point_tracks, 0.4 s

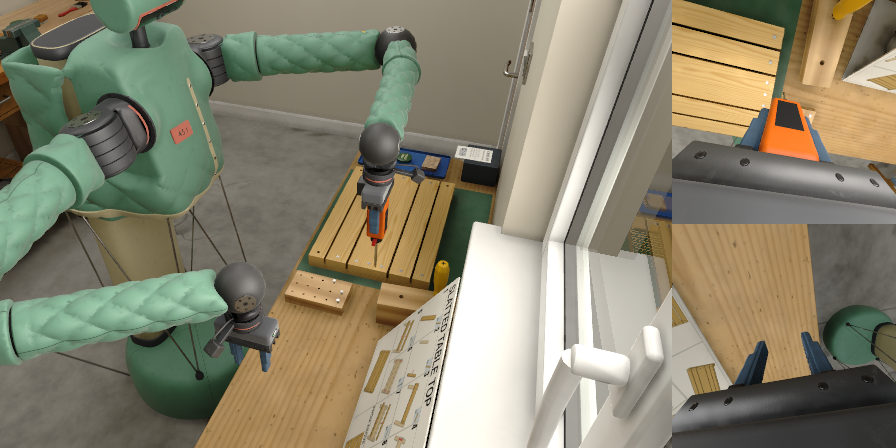R -165 269 1049, 0 77 64, -95 -19 24, 48. L 96 -5 1235, 2 77 63, -32 61 -73, 42. Base. Camera 1009, 0 -77 -64
0: (244.5, 319.7, 0.972)
1: (267.1, 364.0, 1.041)
2: (235.8, 355.3, 1.057)
10: (377.7, 178.1, 1.159)
11: (372.7, 229.0, 1.213)
12: (379.7, 212.9, 1.258)
base: (0.000, 0.000, 0.000)

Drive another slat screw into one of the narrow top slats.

0: (244.5, 319.7, 0.972)
1: (267.1, 364.0, 1.041)
2: (235.8, 355.2, 1.057)
10: (338.3, 181.2, 1.156)
11: (335.5, 230.7, 1.213)
12: (342.5, 217.0, 1.251)
